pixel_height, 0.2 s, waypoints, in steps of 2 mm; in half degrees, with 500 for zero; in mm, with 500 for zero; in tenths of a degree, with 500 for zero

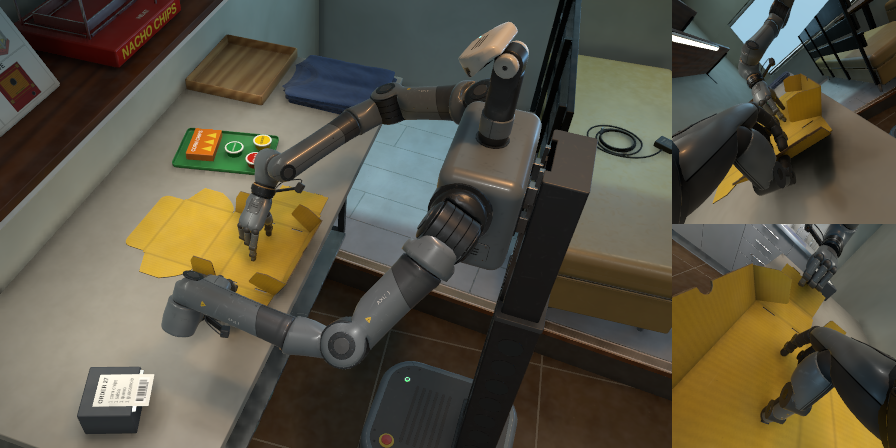R -176 1307 1251, -1 100 -1, -45 -1 -89, 56, tips 17 -4 124, 28 93 125, 6 44 73, -13 40 65. L -232 1272 1017, 9 94 33, -28 35 -90, 0, tips 18 -29 106, 24 -46 104, 6 -44 72, -13 -40 64. Base. Camera 2205, 2 70 71, 100 -2 0

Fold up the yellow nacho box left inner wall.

R259247438500500499499t500501500i500501500m500500499r500500500 L226299467486500504500t502480492i499515490m500500498r500500498 B500500500
